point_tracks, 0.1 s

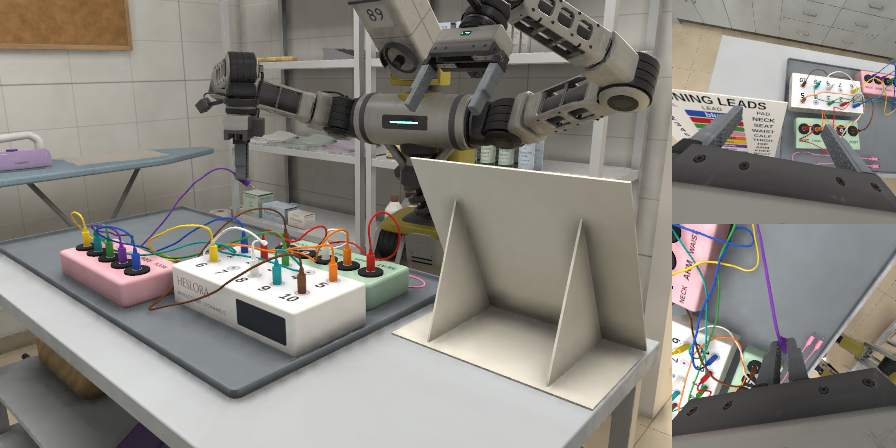R -194 -105 1185, -4 96 27, 6 -26 96, 11. L 157 -177 845, -46 87 -18, -64 -19 75, 110. Base. Camera 388, -2 -97 -26
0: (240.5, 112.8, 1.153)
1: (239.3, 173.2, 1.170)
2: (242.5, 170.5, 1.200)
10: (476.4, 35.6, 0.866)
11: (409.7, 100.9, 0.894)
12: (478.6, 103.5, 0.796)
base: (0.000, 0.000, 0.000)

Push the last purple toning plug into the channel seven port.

0: (247.4, 114.3, 1.100)
1: (237.0, 176.2, 1.118)
2: (237.6, 174.4, 1.138)
10: (476.4, 35.7, 0.866)
11: (409.7, 100.9, 0.893)
12: (478.6, 103.7, 0.796)
